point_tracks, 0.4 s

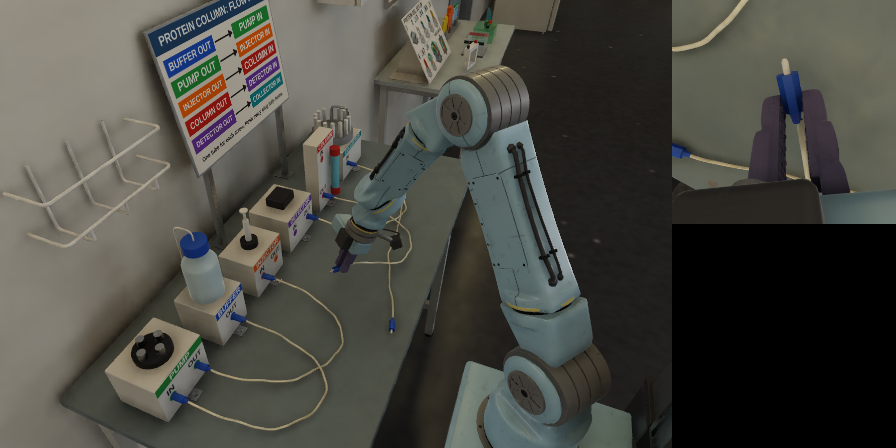R 18 91 1043, -36 78 51, -42 -62 66, 12. Base. Camera 821, -2 -77 -64
0: (364.4, 221.7, 0.982)
1: (346.2, 269.5, 1.033)
2: (339.9, 259.6, 1.054)
base: (0.000, 0.000, 0.000)

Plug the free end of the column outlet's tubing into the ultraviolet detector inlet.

0: (353.2, 203.0, 1.032)
1: (333.1, 240.8, 1.106)
2: (333.1, 234.5, 1.119)
